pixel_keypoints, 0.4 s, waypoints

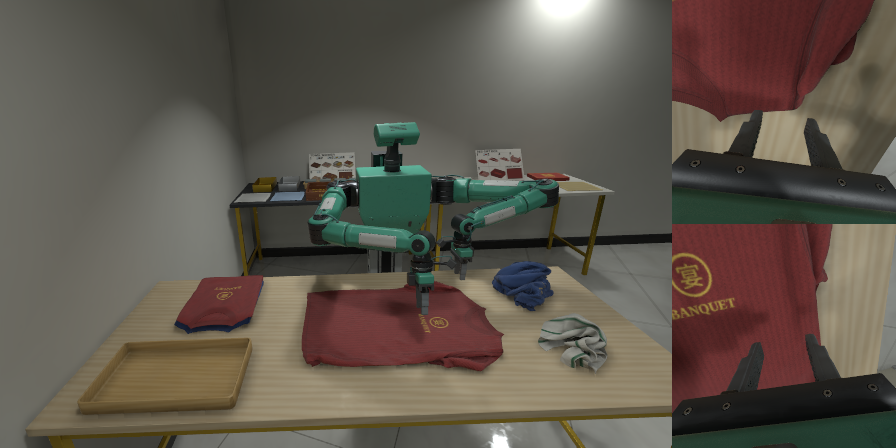R 274 265 1137, 4 99 15, 2 15 -99, 49. L 497 200 1435, 4 96 29, -3 -29 96, 49. Base. Camera 797, -3 -94 -35

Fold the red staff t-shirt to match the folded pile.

R535565519535608528537624530 L627530486622566488628577488 B500500500
